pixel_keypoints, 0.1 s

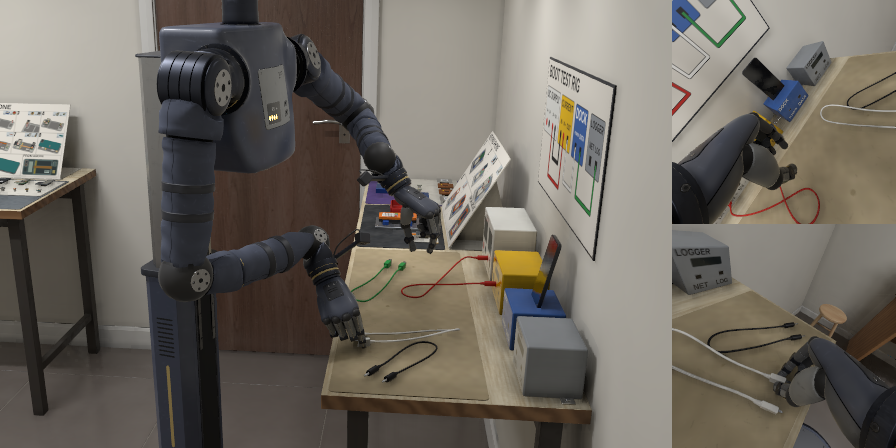R 50 235 1464, 34 87 35, 18 30 -94, 0, tips 15 36 124, 16 56 126, 7 44 67, -10 40 59, -21 40 54. L 192 51 1621, 7 96 25, -84 -8 54, 14, tips 15 -26 124, 15 -67 125, 6 -43 74, -10 -40 66, -22 -39 60. Base. Camera 685, 1 -95 -30

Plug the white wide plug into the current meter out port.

R503594499522664501525673497t501508498i501493498m500500499r500501499l500501499 L579456497574533496591535494t501500500i500500500m500500501r500500501l500500500 B500500500
